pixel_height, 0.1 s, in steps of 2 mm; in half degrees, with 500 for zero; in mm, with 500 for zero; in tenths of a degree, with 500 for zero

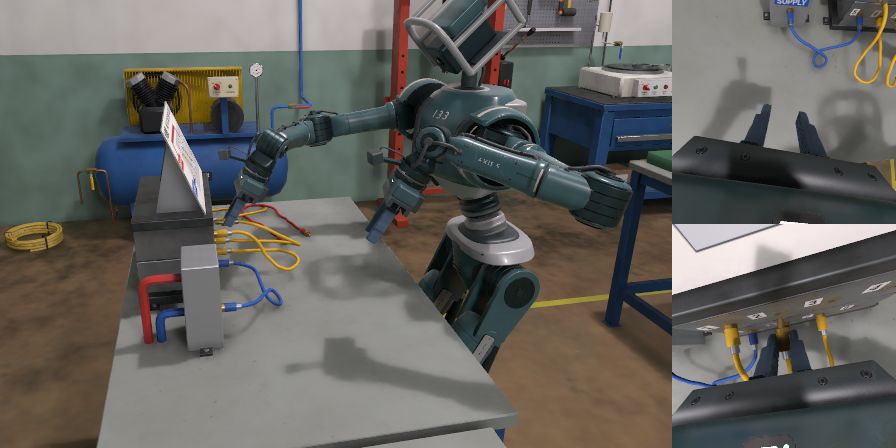R -251 526 1384, -51 85 -12, -22 1 98, 16. L 75 447 1114, -51 86 1, 2 0 100, 36. Base. Camera 1517, 0 36 93, 100 -1 0

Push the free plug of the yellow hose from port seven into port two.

R225219495500500500492 B500500500
